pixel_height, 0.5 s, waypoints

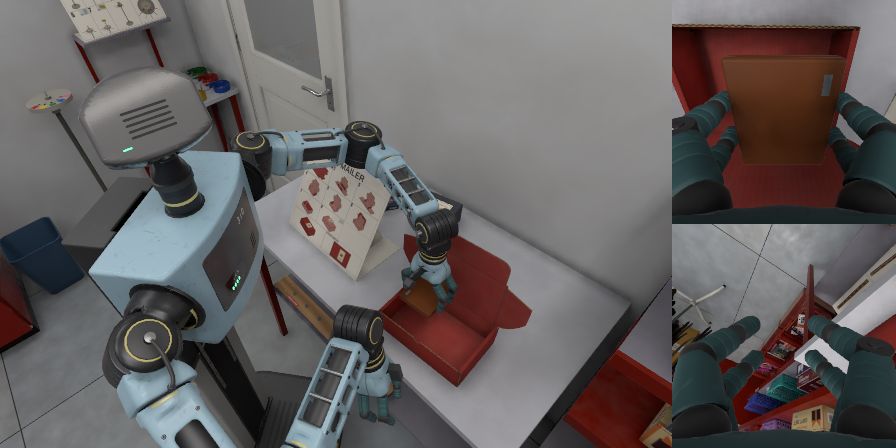R 26 825 326, 18 96 -21, 32 15 94, 40, tips 18 -28 131, 19 28 131, -19 28 131, -19 -28 131. L 151 827 590, -1 100 0, -70 -1 72, 81, tips 19 48 131, 19 -49 131, -19 -49 131, -19 48 131. Base. Camera 991, -6 70 71, 100 8 0

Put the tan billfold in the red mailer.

R384403165500500500499t500500500i500500501m500500500r500500500 L423316050500500499485t500476499i500539495m500538496r500463495 B500500500
